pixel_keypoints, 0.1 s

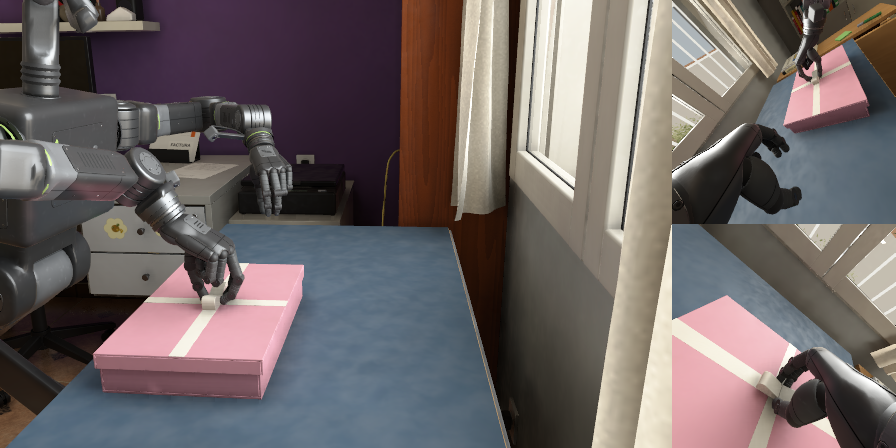R -197 113 987, 2 96 28, 99 1 -10, 18, tips 15 32 124, 24 65 125, 7 65 125, -10 43 56, -22 42 51. L -146 -33 1304, 8 99 11, -38 -8 92, 52, tips 15 -14 125, 24 -81 125, 6 -81 125, -10 -40 66, -22 -39 59. Base. Camera 469, -1 -96 -28

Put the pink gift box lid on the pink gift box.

R372495499364601499390602499t500499500i500502500m500501500r500500500l500500500 L426391500424473511438477488t500518500i500483500m500483500r500500500l500500500 B500500500
